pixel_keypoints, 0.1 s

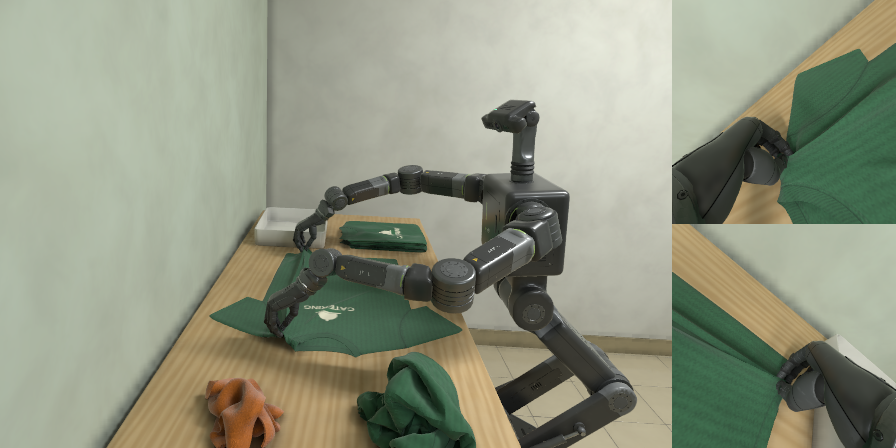R -115 91 1884, -5 96 29, -100 -6 3, 0, tips 16 46 121, 20 61 125, 5 59 124, -12 54 122, -28 56 109. L -135 269 1295, -5 96 29, 100 6 -3, 0, tips 12 -52 119, 23 -56 126, 3 -59 126, -12 -50 122, -28 -53 109. Base. Camera 678, 5 -96 -29

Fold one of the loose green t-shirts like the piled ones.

R476480496477526496472526496t504527484i500479491m500491496r500501500l500501500 L457578493t507478487i497522490m502512494r500500500l500501500 B500500500
